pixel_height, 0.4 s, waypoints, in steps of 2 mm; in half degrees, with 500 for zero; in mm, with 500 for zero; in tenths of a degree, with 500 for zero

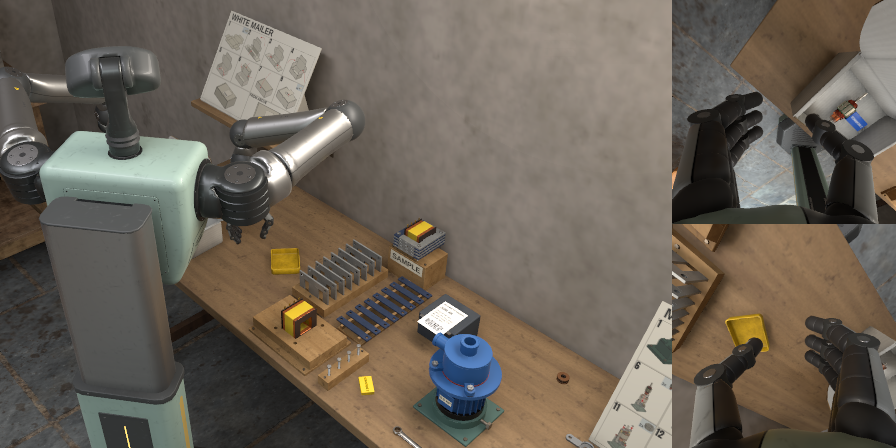R -220 1203 1638, 0 100 0, -100 0 -4, 49, tips 0 -35 145, 23 32 146, 0 32 146, -23 32 146. L -631 1190 1897, 2 100 6, 99 -2 -10, 50, tips 0 35 145, 23 -32 146, 0 -33 147, -23 -33 147. Base. Camera 2160, 1 58 81, 100 -2 0

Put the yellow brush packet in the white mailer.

R284244478500568499501t500499500i500500500m500500500r500500500 L123178485500500500501t500500500i500499500m500500499r500500501 B500500500
